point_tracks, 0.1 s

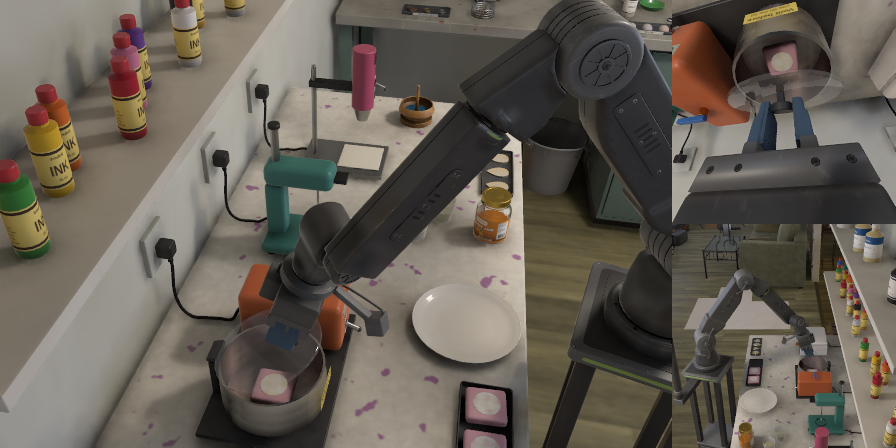R -68 137 879, -33 69 64, -20 61 -77, 23. Camera 805, 0 -78 -62
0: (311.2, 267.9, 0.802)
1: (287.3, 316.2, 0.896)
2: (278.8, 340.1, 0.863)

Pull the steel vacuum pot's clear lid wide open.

0: (292.9, 245.9, 0.787)
1: (267.8, 298.6, 0.877)
2: (259.9, 318.7, 0.849)
